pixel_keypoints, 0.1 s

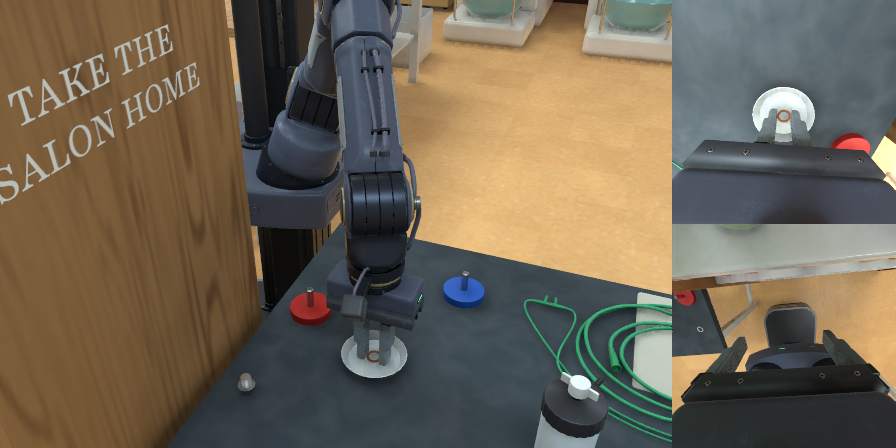R -308 -182 929, 2 84 55, -92 -20 35, 110. L 49 165 822, 2 84 55, -92 -20 35, 19. Camera 605, -2 -84 -55

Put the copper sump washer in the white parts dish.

R274192500328324500257306500 L538579500519679502556695497
